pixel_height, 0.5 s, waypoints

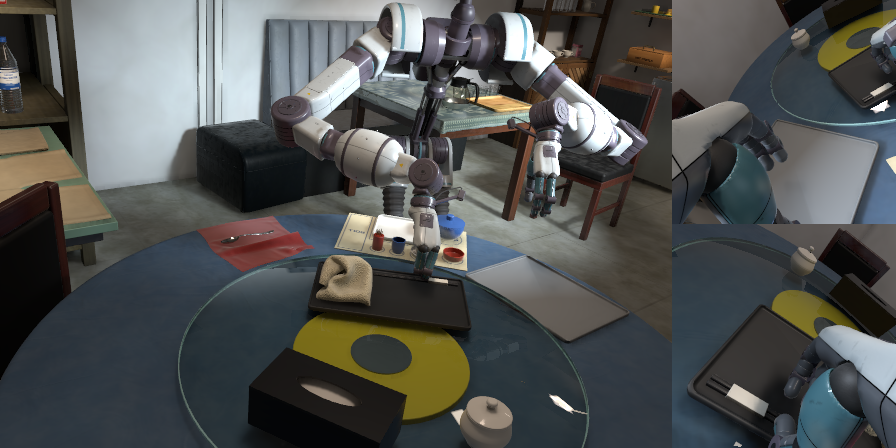R 292 738 1291, 0 100 0, -10 0 -99, 11, tips 24 36 133, 26 80 135, 9 55 93. L 603 588 1472, 0 100 -1, 4 1 100, 77, tips 21 -9 153, 30 -106 155, 6 -106 155. Base. Camera 794, 4 43 90, 100 -9 0

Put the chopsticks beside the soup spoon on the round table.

R422277046500500500501t500499500i500499500m500500500 L533202206500500500501t500500500i500500500m500500500 B500500500
